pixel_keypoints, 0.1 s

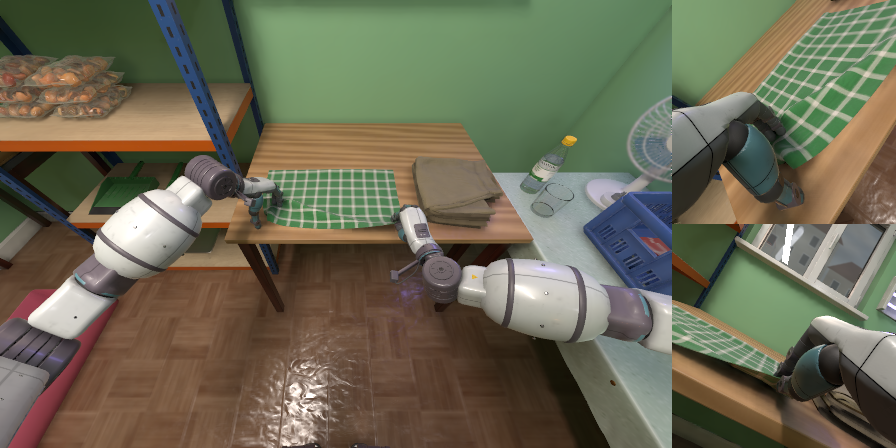R 191 -10 749, -10 -10 99, -3 -99 -11, 0, tips 20 52 153, 30 63 155, 5 61 154. L -224 -38 789, -2 64 77, -43 69 -58, 88, tips 21 -4 153, 30 -112 154, 6 -113 155. Base. Head 0 52. Camera 1386, 0 -62 -78

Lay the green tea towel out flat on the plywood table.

R576500501560498501560489501t506537482i497473488m502490494 L424440505420500500442465508t500499500i500499500m499498501
